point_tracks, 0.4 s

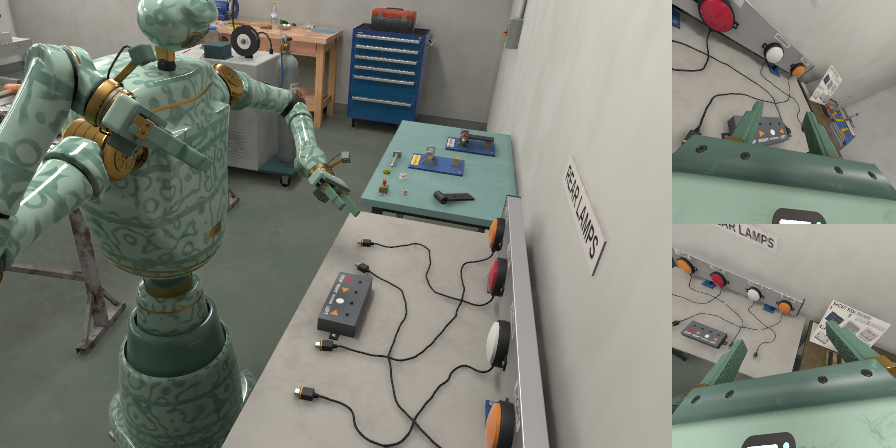R -192 -88 698, 83 52 18, 16 8 -98, 110. L 30 -41 1264, 50 64 -59, -59 -24 -77, 56. Base. Camera 792, 6 -87 -49
0: (120.4, 112.3, 0.677)
1: (202.8, 162.4, 0.762)
2: (192.9, 157.9, 0.634)
10: (324.0, 179.3, 1.334)
11: (338.1, 202.9, 1.235)
12: (355.2, 210.9, 1.293)
base: (0.000, 0.000, 0.000)

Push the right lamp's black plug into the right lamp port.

0: (120.2, 112.4, 0.676)
1: (202.6, 162.4, 0.762)
2: (192.8, 158.0, 0.634)
10: (328.5, 182.7, 1.325)
11: (341.9, 218.9, 1.253)
12: (357.2, 220.2, 1.316)
